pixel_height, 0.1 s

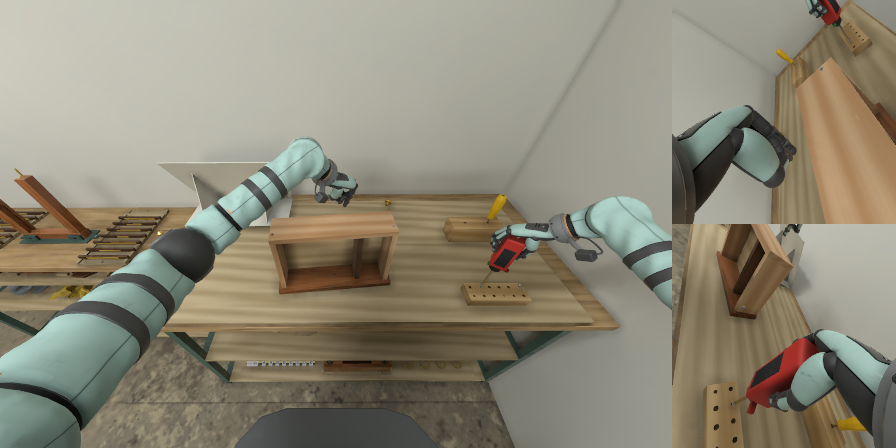R 442 469 392, -7 100 -2, -70 -4 72, 36, tips 3 15 103, 18 62 105, 5 65 106. L 23 400 513, -3 99 16, -89 5 -46, 0, tips 18 -37 68, 15 -40 105, 5 -37 63. Base. Head 0 42. Camera 684, 0 68 73, 100 0 0

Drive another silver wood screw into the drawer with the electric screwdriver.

R506251216500500500485t502523495i499487497m499488497 L343202283t500500500i500500500m500500500 B500500500
